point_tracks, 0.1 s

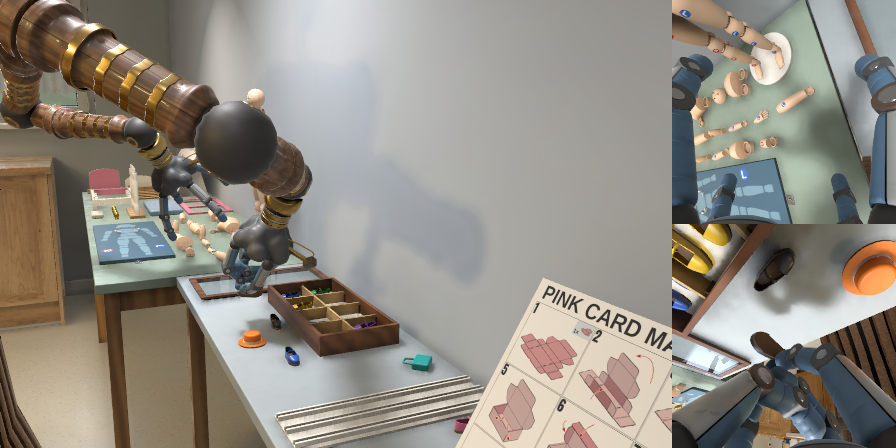R -201 140 1357, -40 81 42, -86 -17 -49, 0, tips 0 35 115, 2 -2 172, 0 -8 140, -18 1 181. L -386 -46 1762, 38 66 64, 70 24 -67, 195, tips 0 110 179, 110 0 179, 0 -110 179, -110 0 179. Base. Camera 500, 0 -98 -21
0: (262.0, 243.2, 1.306)
1: (246.8, 287.7, 1.362)
2: (238.2, 286.7, 1.352)
3: (0.000, 0.035, 0.115)
4: (0.002, -0.002, 0.172)
5: (0.000, -0.008, 0.140)
6: (-0.018, 0.001, 0.181)
10: (175.0, 176.4, 1.685)
11: (220.4, 215.7, 1.690)
12: (177.9, 198.3, 1.834)
13: (0.000, 0.110, 0.179)
14: (0.110, 0.000, 0.179)
15: (0.000, -0.110, 0.179)
16: (-0.110, 0.000, 0.179)
base: (0.000, 0.000, 0.000)

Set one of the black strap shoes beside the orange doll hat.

0: (254.4, 248.5, 1.309)
1: (238.3, 290.8, 1.369)
2: (229.9, 289.8, 1.358)
3: (0.000, 0.034, 0.121)
4: (-0.008, -0.001, 0.165)
5: (0.000, -0.016, 0.127)
6: (0.001, 0.000, 0.170)
10: (175.0, 176.5, 1.685)
11: (220.4, 215.8, 1.690)
12: (177.9, 198.3, 1.834)
